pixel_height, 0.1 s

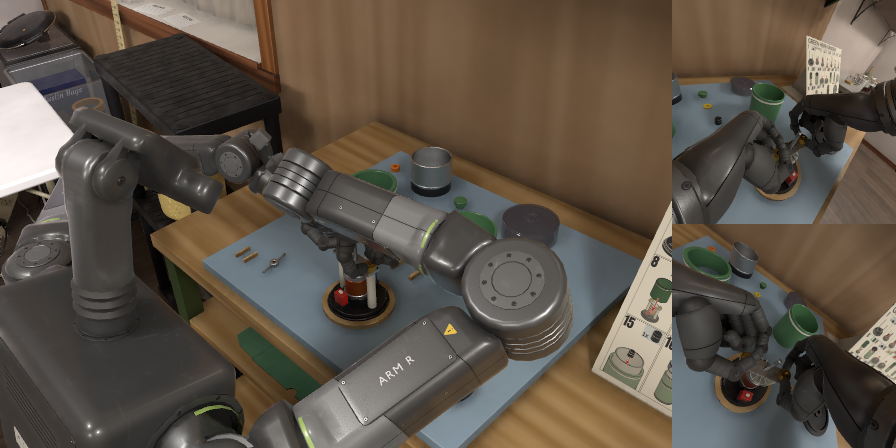R 11 639 761, 0 100 0, 86 0 51, 3, tips 13 35 106, 19 62 109, 6 44 64, -10 41 57, -22 41 52. L -25 631 798, 25 57 -78, -95 1 -30, 0, tips 20 -41 104, 19 -53 105, 7 -44 68, -10 -42 60, -21 -40 55. Base. Camera 745, -4 59 81, 100 6 0

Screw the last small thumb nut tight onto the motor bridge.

R369270106500521500497t508526481i505472479m500501499r500500500l500500500 L343255106500500501501t498501501i500499502m500500500r500500500l500500500 B500500500
